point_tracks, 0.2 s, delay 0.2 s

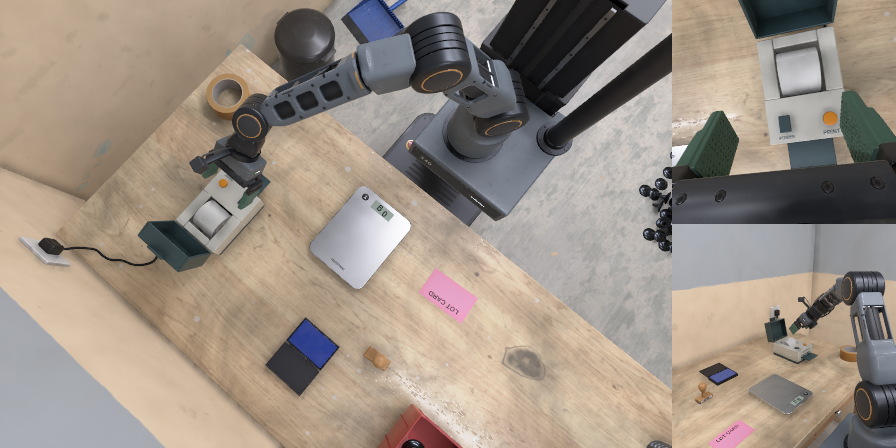R -232 -81 928, -43 63 65, -76 -64 11, 94. Camera 1967, 0 -17 -99
0: (243.9, 143.7, 0.850)
1: (246.8, 202.1, 0.921)
2: (208.2, 168.5, 0.934)

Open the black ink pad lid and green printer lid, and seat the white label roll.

done
